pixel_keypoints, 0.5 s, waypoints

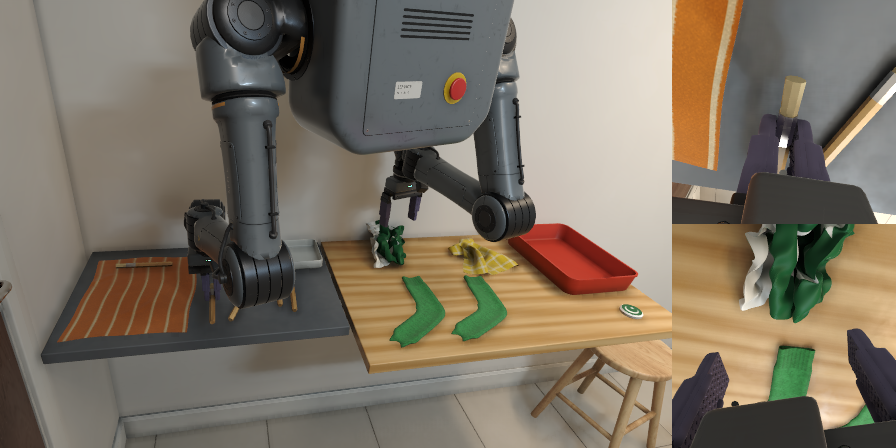R 177 -16 1247, -8 89 45, 84 -18 51, 94. L -298 167 1058, -8 89 44, 97 -4 25, 13. Base. Camera 687, 8 -89 -45

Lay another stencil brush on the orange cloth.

R567431500 L338509532347570535337575526 B500500500
